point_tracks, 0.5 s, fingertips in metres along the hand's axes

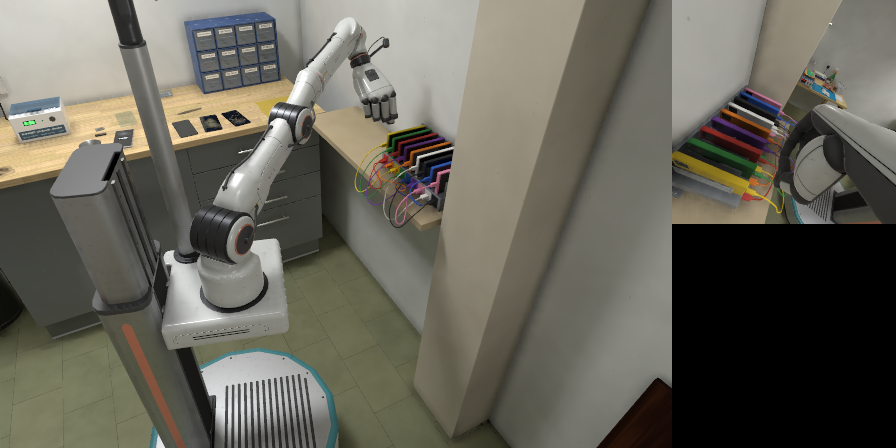R 162 -330 1452, 19 74 64, 38 55 -74, 0, tips 24 57 154, 27 75 156, 9 63 96, -14 59 86, -31 57 77. Base. Camera 1728, -1 -79 -61
0: (380.1, 87.4, 1.375)
1: (383.2, 120.8, 1.460)
2: (386.1, 123.1, 1.445)
3 thumb: (0.024, 0.057, 0.154)
4 index: (0.027, 0.075, 0.156)
5 middle: (0.009, 0.063, 0.096)
6 ring: (-0.014, 0.059, 0.086)
7 little: (-0.031, 0.057, 0.077)
base: (0.000, 0.000, 0.000)

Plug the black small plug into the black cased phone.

0: (375.3, 103.3, 1.408)
1: (379.9, 135.4, 1.491)
2: (383.2, 137.9, 1.472)
3 thumb: (0.024, 0.048, 0.154)
4 index: (0.026, 0.086, 0.156)
5 middle: (0.009, 0.062, 0.104)
6 ring: (-0.014, 0.057, 0.093)
7 little: (-0.030, 0.055, 0.084)
